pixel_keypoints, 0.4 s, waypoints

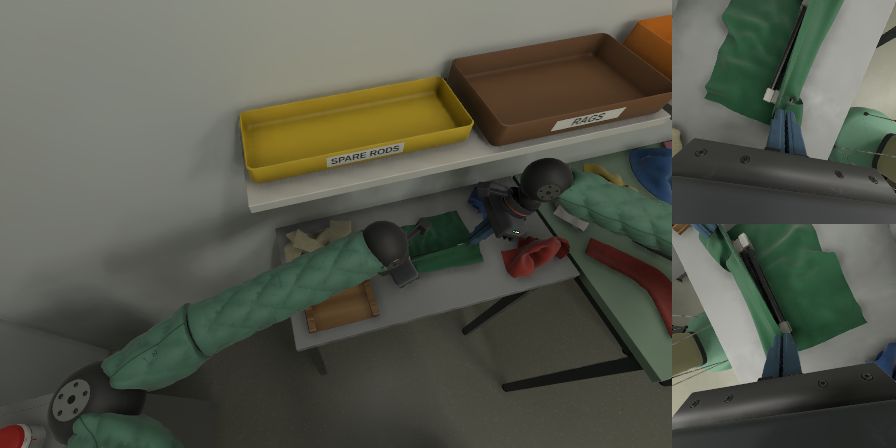R 342 34 779, -36 58 73, 0 -79 62, 2. L 160 103 747, 36 31 88, 41 79 -45, 2. Base. Camera 748, -3 -52 -85

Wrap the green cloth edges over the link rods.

R668470517634519515632512510 L552538517565561513562554510 B500500500
